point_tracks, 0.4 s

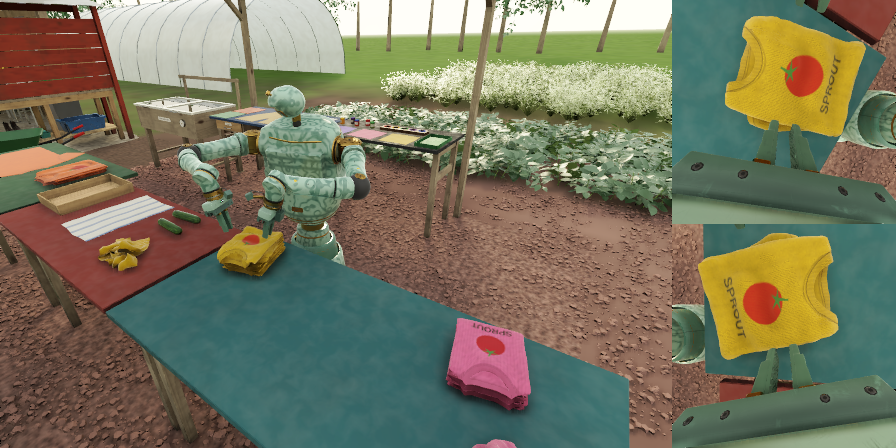R -413 13 1336, 26 89 37, -34 44 -83, 17. L -252 33 1284, -25 81 53, 33 -45 83, 17. Base. Camera 786, -2 -88 -48
0: (214.4, 197.5, 1.292)
1: (229.4, 224.2, 1.352)
2: (223.6, 228.6, 1.321)
10: (271.4, 204.8, 1.220)
11: (268.8, 229.8, 1.299)
12: (263.8, 234.5, 1.269)
base: (0.000, 0.000, 0.000)

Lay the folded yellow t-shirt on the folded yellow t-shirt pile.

0: (226.2, 197.6, 1.331)
1: (239.8, 223.8, 1.389)
2: (235.7, 227.2, 1.365)
10: (273.7, 203.4, 1.271)
11: (270.7, 228.2, 1.346)
12: (267.3, 231.5, 1.324)
